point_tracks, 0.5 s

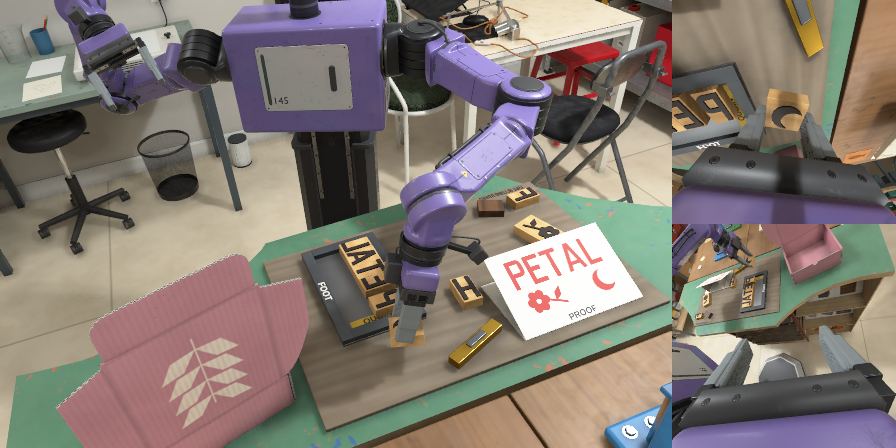R -391 -260 1065, 54 84 -7, -84 52 -17, 94. L 106 154 856, -14 87 47, -2 47 -88, 49. Base. Camera 738, -10 -78 -62
0: (102.5, 38.3, 1.073)
1: (160.0, 75.0, 1.075)
2: (107.2, 103.1, 1.055)
10: (418.8, 256.5, 0.799)
11: (404.7, 335.9, 0.825)
12: (401.0, 308.1, 0.886)
base: (0.000, 0.000, 0.000)

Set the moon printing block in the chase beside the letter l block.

0: (102.4, 38.3, 1.073)
1: (159.9, 75.0, 1.075)
2: (107.1, 103.0, 1.055)
10: (388.4, 222.6, 0.846)
11: (367.7, 297.5, 0.865)
12: (390.7, 287.1, 0.907)
